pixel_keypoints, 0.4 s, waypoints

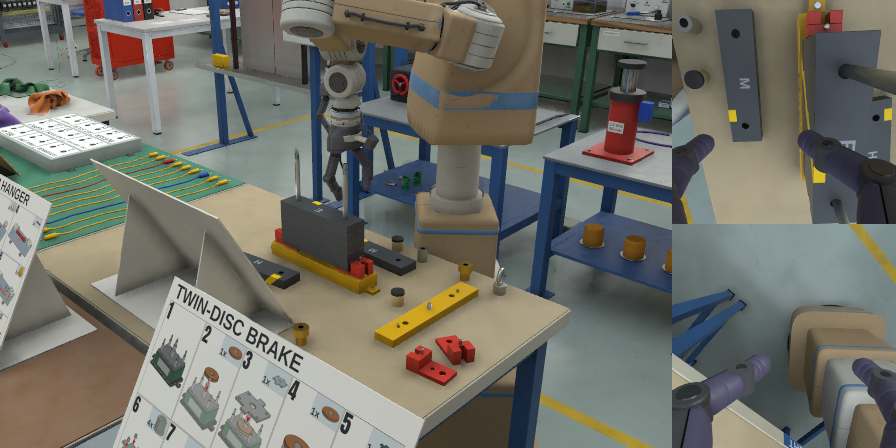R 4 -260 1987, 1 91 40, 100 1 -6, 64, tips 0 -19 146, 0 62 147. L 21 -67 1493, 1 92 40, -71 29 -64, 65, tips 0 19 146, 0 -63 147. Base. Camera 1510, -1 -91 -40

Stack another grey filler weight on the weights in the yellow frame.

R500295500t500500499i500500500 L529413527517501530542484526t500500500i500500500 B500500499
